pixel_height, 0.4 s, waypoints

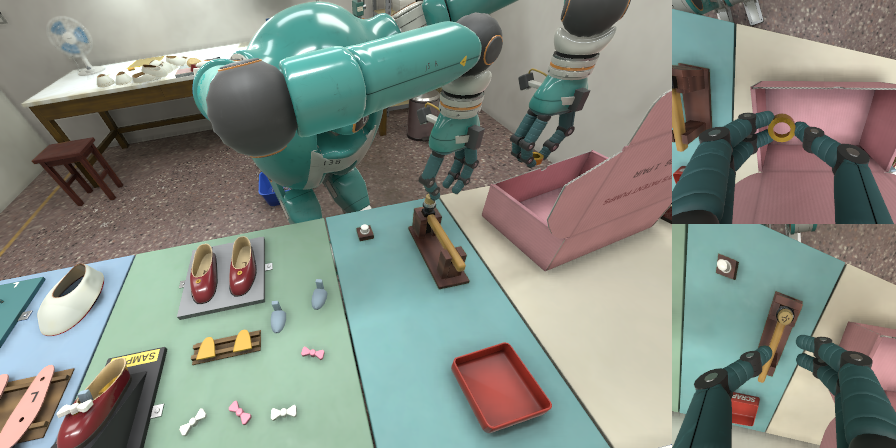R 164 356 450, -1 100 0, 84 1 54, 26, tips 0 -22 145, 12 21 147, -12 21 147. L 351 342 510, 1 100 0, 95 0 30, 19, tips 0 18 145, 12 -19 146, -12 -18 146. Base. Camera 507, -7 69 72, 99 10 0

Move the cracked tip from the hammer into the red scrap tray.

R436188141500500500501t500500500i500500500m500500500 L535154166500500500485t500483493i500515495m500514495 B500500500
